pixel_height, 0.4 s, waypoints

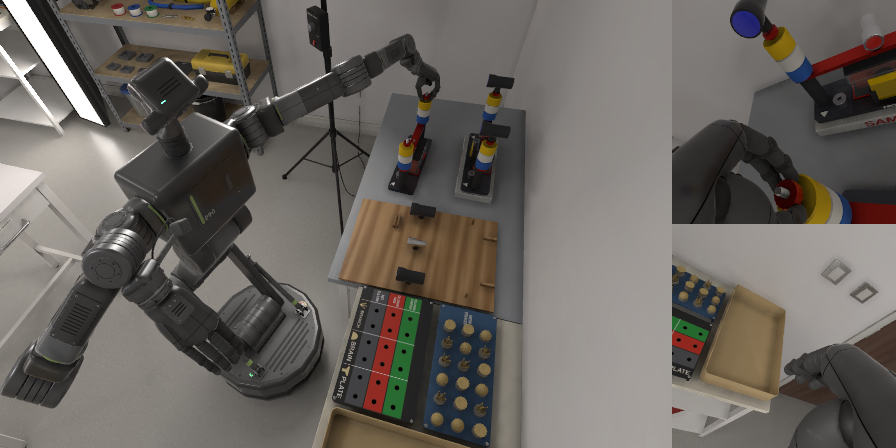R -252 676 278, 0 100 0, 84 0 -54, 96, tips 15 -12 123, 21 106 124, 4 106 125, -13 107 122, -28 104 102. L 294 898 1286, 0 100 -1, -99 0 -16, 18, tips 17 -30 124, 24 -64 125, 6 -62 125, -10 -41 57, -22 -41 52. Base. Camera 1126, -4 79 61, 100 5 0

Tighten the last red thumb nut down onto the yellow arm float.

R212335450 L425095227500429501505t501503500i500497500m500498500r500501501l500501501 B500500500
